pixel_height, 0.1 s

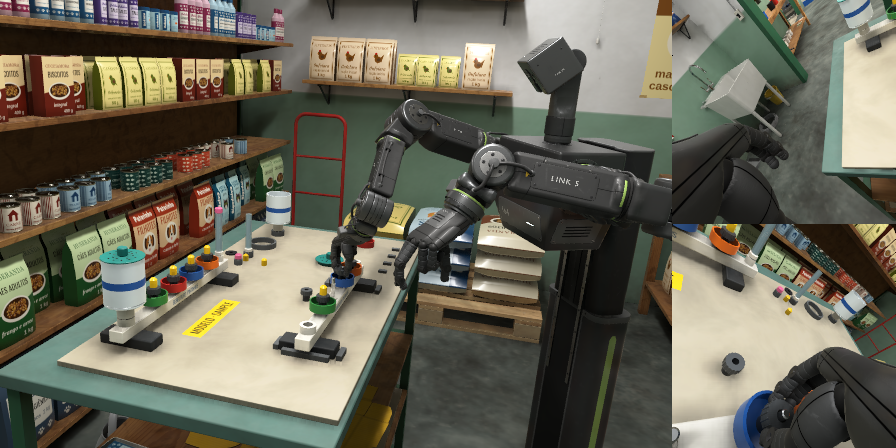R 39 496 1324, -1 100 0, -52 -1 85, 19, tips 12 20 104, 20 51 106, 5 52 106, -9 35 47, -18 35 43. L 156 334 872, 0 100 0, 91 0 42, 69, tips 13 2 105, 20 -80 105, 5 -80 105, -8 -33 55, -18 -33 50. Base. Camera 598, 1 28 96, 100 -5 0

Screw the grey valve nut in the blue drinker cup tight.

R341269105500516500485t504522493i497488496m500487494r500500500l501499501 L422277264500500500499t500499500i500500500m500500500r500499499l500500500 B500500500
